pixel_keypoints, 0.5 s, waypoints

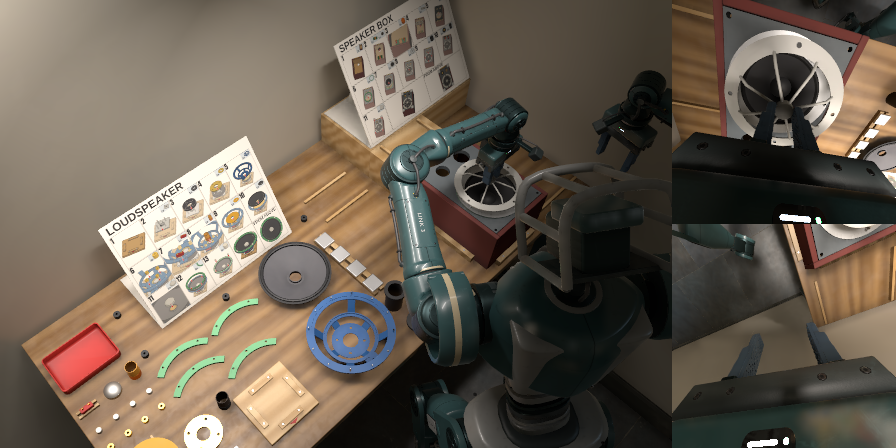R 641 -152 1490, 1 59 80, -55 -67 50, 62. L 386 -120 1602, -1 59 81, -73 55 -40, 23. Base. Camera 1430, 0 -59 -81

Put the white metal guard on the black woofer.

R792345500 L666376501654430504660423498 B500500500
